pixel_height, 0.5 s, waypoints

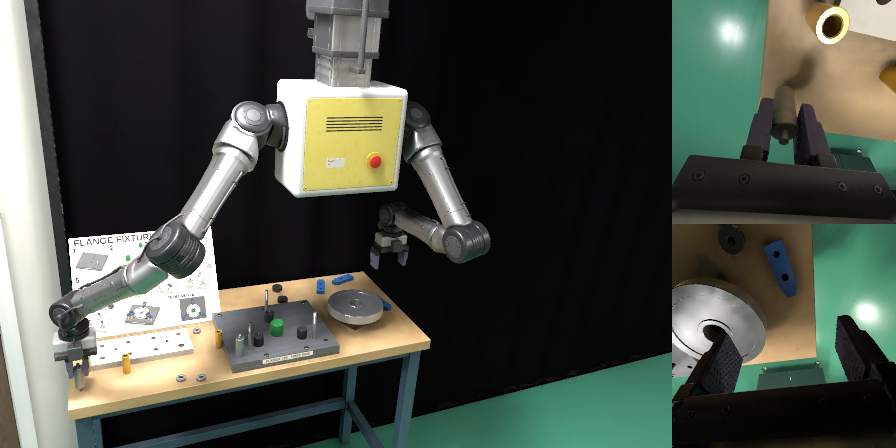R 229 783 1677, 0 100 0, 92 0 40, 94. L -590 892 1162, 0 100 0, 92 0 40, 23. Base. Camera 945, 2 37 93, 100 -7 0

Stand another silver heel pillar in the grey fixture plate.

R387261163 L087350093500499500477 B500500500
